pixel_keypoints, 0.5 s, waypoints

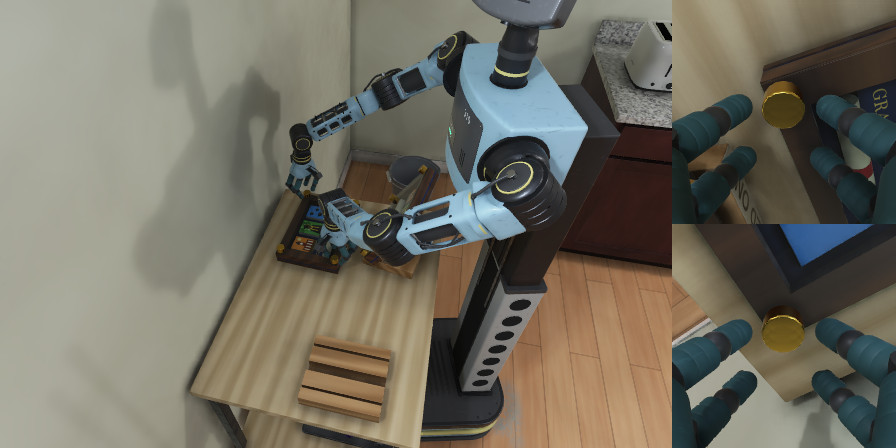R -113 -122 1522, -2 66 75, -72 52 -47, 36, tips 18 -26 131, 19 26 131, -19 26 131, -19 -26 131. L 6 88 1322, 6 65 75, -81 -41 42, 36, tips 19 26 131, 19 -26 131, -19 -26 131, -19 26 131. Base. Camera 1089, -2 -68 -73

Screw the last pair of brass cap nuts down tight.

R465411492463448489470458489i500500500m500500500r500499500 L494505500485552480501534520t500500500i500499500m500500500r500500500 B500500500
